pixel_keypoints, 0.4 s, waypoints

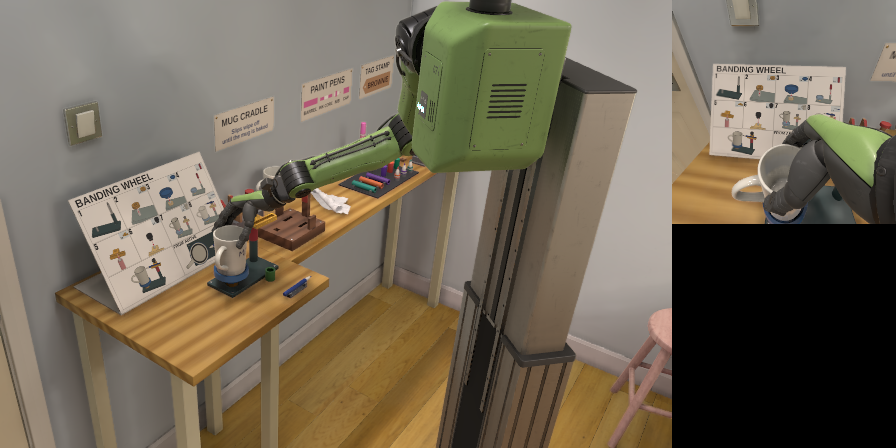R -254 29 1495, -44 90 7, -69 -39 61, 75, tips 15 5 125, 21 97 127, 4 93 126, -13 91 121. Base. Camera 892, 5 -88 -47

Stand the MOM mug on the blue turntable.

R415451501403528504384509498t501519499i500494501m501486499r500500500 B500500500
